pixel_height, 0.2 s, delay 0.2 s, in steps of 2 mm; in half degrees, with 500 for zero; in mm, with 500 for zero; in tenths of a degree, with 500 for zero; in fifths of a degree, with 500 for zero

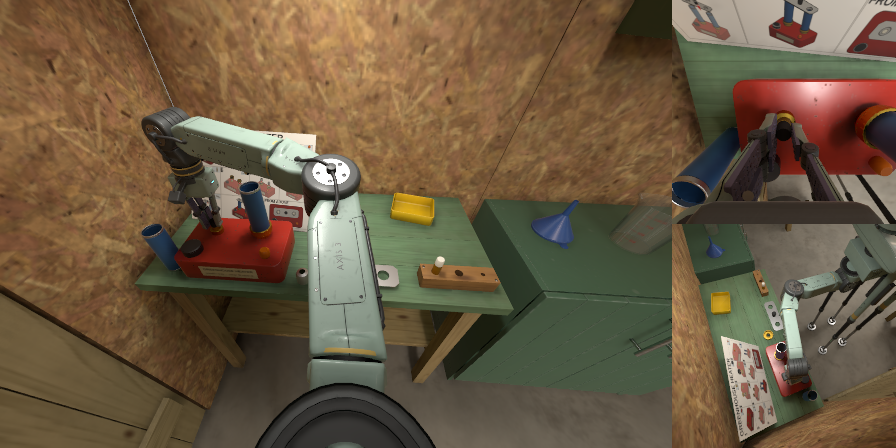R -335 433 488, 0 100 0, 100 0 -8, 18. Base. Head 5 43. Camera 1354, 0 68 74, 100 0 0

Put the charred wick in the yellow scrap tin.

R204203487500500500492
